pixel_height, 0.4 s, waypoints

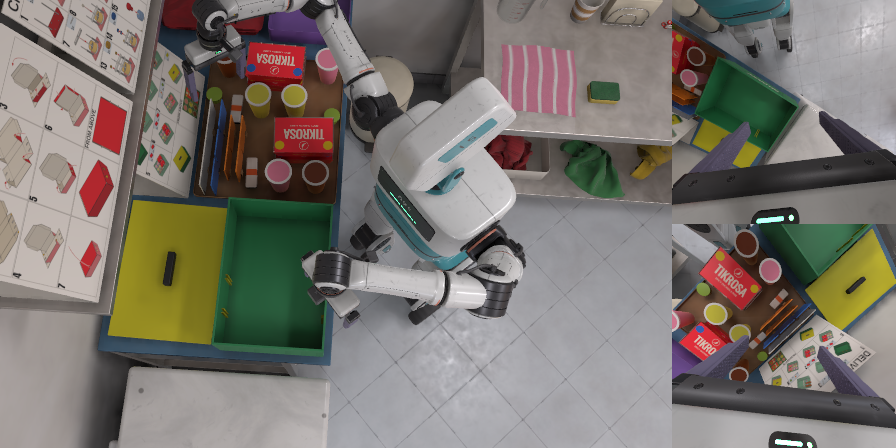R -267 1453 816, -8 99 -13, -81 -14 -57, 128. L 22 1341 241, 0 100 0, 60 0 -80, 128. Base. Camera 1836, 3 96 29, 100 -3 0

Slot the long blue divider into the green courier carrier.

R214097303501544487500 L328296494
